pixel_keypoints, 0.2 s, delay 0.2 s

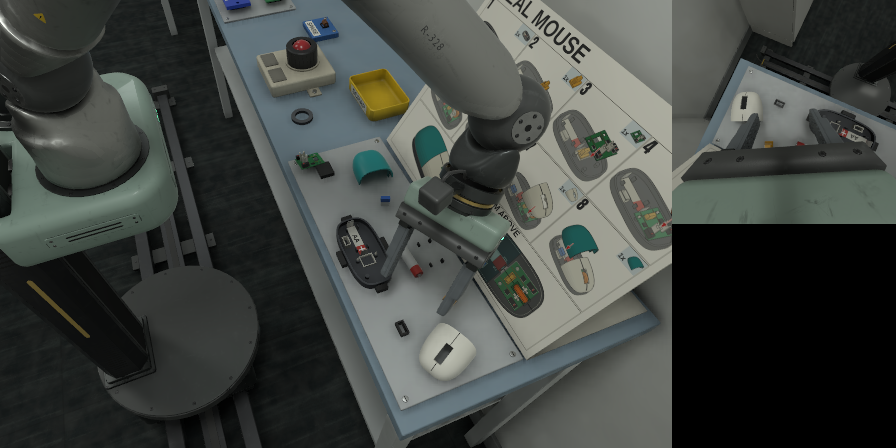R 100 74 561, -32 82 47, -77 -52 37, 72. Camera 558, 1 -59 -80

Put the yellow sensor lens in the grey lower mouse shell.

R653475501624606533593572505
